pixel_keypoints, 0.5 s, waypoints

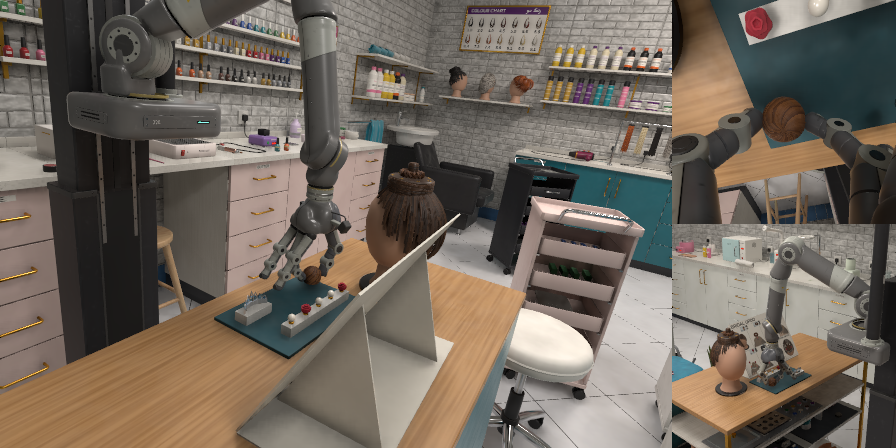R -56 109 971, -11 94 31, -78 11 -62, 38, tips 0 -32 175, 30 109 169, 0 29 177, -30 109 169. Base. Camera 454, 11 -95 -30

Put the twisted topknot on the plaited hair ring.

R482424464482499466472506464t500508498i500489507m500487496r500489506
